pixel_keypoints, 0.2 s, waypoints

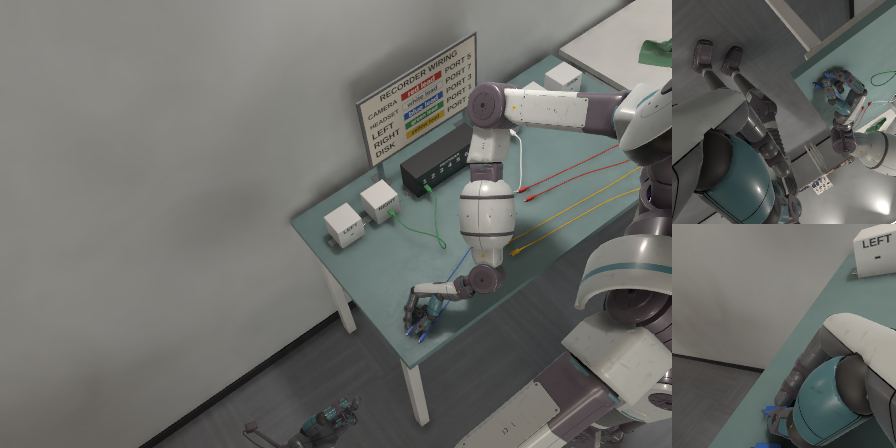R 214 283 1701, -40 89 22, -72 -46 52, 0, tips 25 45 153, 24 69 155, 9 54 86. L 32 411 1395, 69 -71 -16, -50 -30 -82, 11, tips 21 -36 153, 23 -80 155, 9 -54 93. Base. Camera 1560, -19 -59 -79

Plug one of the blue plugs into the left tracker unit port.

R594594501578653501572647501t498514496i502487496m500500497 L477817501511765503515766499t500499500m500500500 B500500500
